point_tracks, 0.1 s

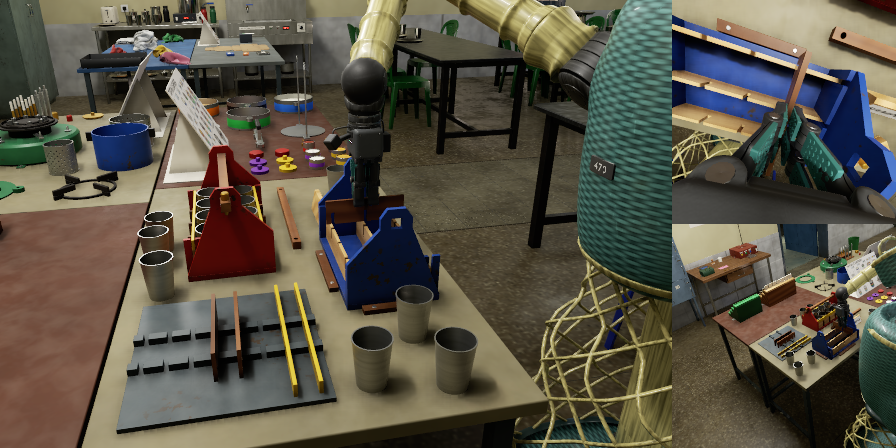R 59 -56 1133, 3 92 40, -20 -39 90, 5. Base. Camera 1337, -1 -91 -41
0: (363.7, 138.0, 1.085)
1: (365.5, 197.5, 1.122)
2: (362.6, 193.3, 1.144)
base: (0.000, 0.000, 0.000)

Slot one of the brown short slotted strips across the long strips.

0: (363.7, 137.8, 1.085)
1: (365.2, 196.9, 1.124)
2: (362.9, 193.6, 1.142)
